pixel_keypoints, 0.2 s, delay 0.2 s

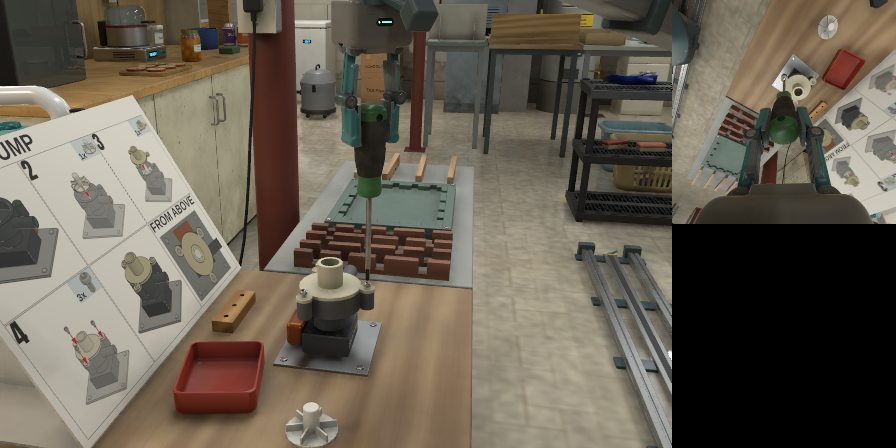R 36 -101 668, 0 94 35, -90 16 -41, 32. Base. Camera 407, 0 -94 -35

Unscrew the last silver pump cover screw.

R535191502542367487523367519 B500500500
